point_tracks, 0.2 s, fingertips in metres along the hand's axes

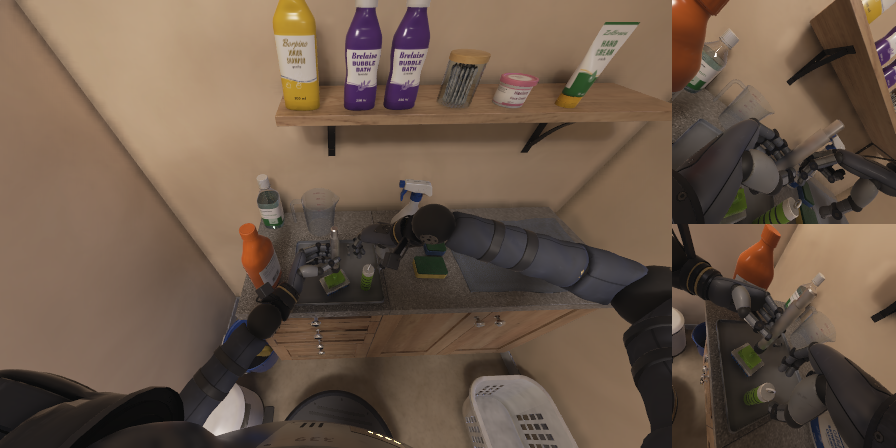R 90 92 588, 1 69 72, -74 -48 47, 46, tips 15 16 124, 24 77 125, 6 77 125, -10 41 64, -22 40 57. L -7 81 587, 95 -24 21, 32 73 -61, 16, tips 15 -31 124, 21 -63 125, 3 -62 125, -12 -62 122, -28 -59 109. Base. Head 8 47. Camera 1520, 0 -68 -74
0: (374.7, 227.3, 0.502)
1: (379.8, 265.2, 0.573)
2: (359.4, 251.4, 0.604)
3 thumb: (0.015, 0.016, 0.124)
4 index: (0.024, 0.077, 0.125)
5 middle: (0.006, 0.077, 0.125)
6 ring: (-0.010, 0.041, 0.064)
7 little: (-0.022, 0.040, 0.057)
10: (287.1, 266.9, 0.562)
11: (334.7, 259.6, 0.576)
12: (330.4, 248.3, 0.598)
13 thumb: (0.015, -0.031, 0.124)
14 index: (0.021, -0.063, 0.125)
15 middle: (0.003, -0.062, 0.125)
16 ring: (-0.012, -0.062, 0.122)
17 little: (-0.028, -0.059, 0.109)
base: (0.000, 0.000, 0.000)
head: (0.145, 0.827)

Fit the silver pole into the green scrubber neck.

0: (375.0, 225.7, 0.498)
1: (379.6, 264.6, 0.569)
2: (359.9, 249.9, 0.601)
3 thumb: (0.014, 0.016, 0.124)
6 ring: (-0.010, 0.041, 0.065)
7 little: (-0.022, 0.040, 0.059)
10: (288.2, 270.7, 0.576)
11: (333.8, 261.2, 0.594)
12: (331.3, 254.7, 0.608)
13 thumb: (0.016, -0.051, 0.118)
14 index: (0.020, -0.052, 0.122)
15 middle: (0.004, -0.055, 0.123)
16 ring: (-0.012, -0.059, 0.121)
